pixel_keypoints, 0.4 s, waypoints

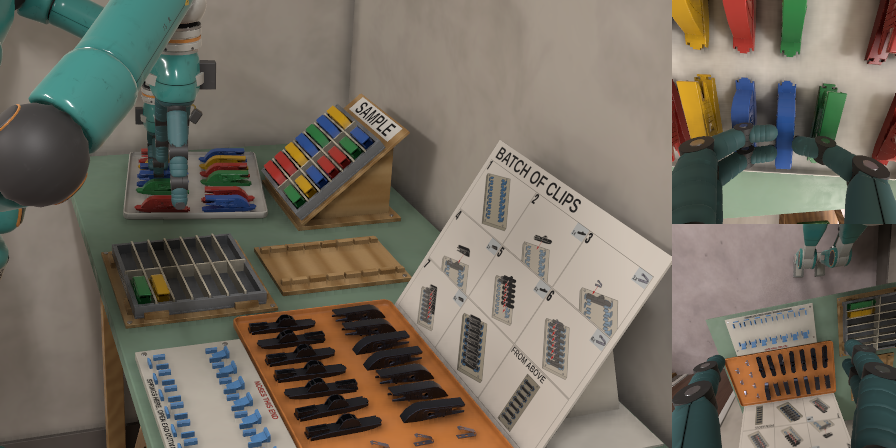R -189 -61 1207, -6 92 40, -20 -40 89, 126, tips 0 -75 146, 12 74 147, -12 74 147. L -343 -97 1988, -6 92 40, 16 40 -90, 13, tips 0 16 129, 12 -14 130, -12 -14 130. Base. Camera 1545, 5 -92 -40

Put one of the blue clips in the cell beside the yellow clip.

Ri500500500 L322315494323408497323402491t500495498i500504498m500504498
